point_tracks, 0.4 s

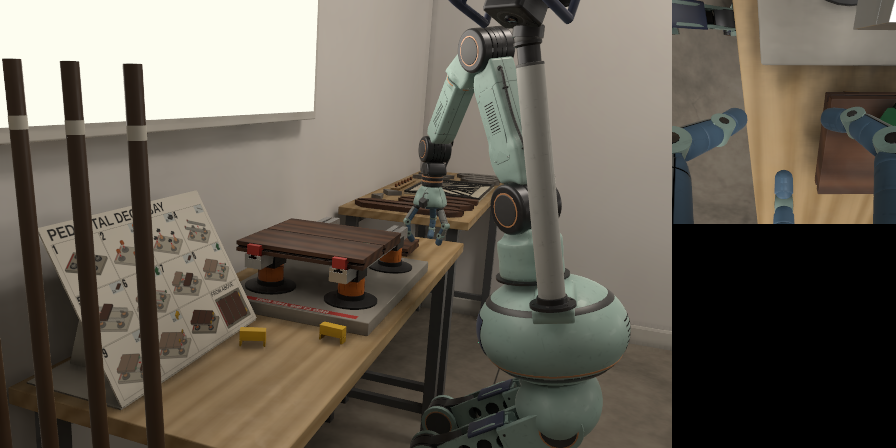R 261 38 1784, -5 97 22, -62 -21 75, 71, tips 0 -44 147, 38 22 146, -38 22 147. Base. Camera 499, 5 -97 -22
0: (429.7, 195.0, 1.758)
1: (437.9, 239.8, 1.750)
2: (414.5, 232.7, 1.819)
3: (0.000, -0.044, 0.147)
4: (0.038, 0.022, 0.146)
5: (-0.038, 0.022, 0.147)
base: (0.000, 0.000, 0.000)

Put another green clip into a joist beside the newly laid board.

0: (423.7, 192.0, 1.765)
1: (432.8, 235.5, 1.763)
2: (410.6, 231.5, 1.812)
3: (0.000, -0.032, 0.147)
4: (0.028, 0.016, 0.146)
5: (-0.028, 0.016, 0.147)
